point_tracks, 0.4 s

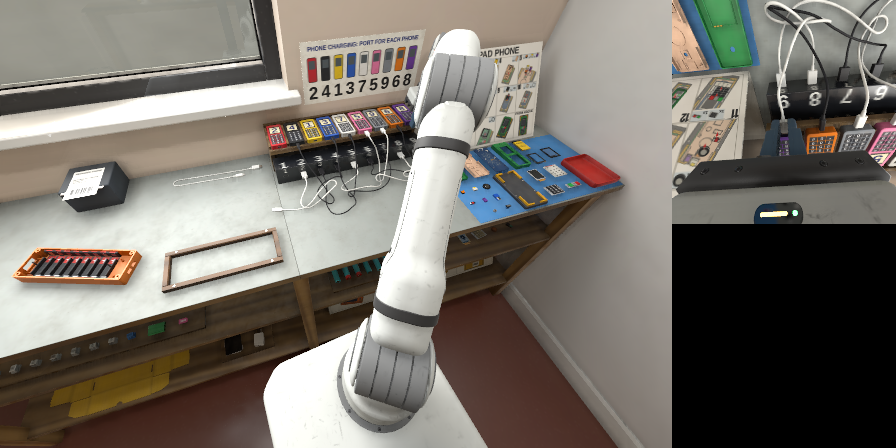R 253 -320 863, -7 43 90, -95 23 -19, 11. Base. Camera 572, 0 -64 -77
0: (429.5, 88.5, 0.755)
1: (419.4, 121.0, 0.866)
2: (410.6, 122.5, 0.860)
base: (0.000, 0.000, 0.000)

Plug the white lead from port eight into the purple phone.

0: (427.7, 87.1, 0.761)
1: (416.3, 119.6, 0.871)
2: (410.6, 120.6, 0.867)
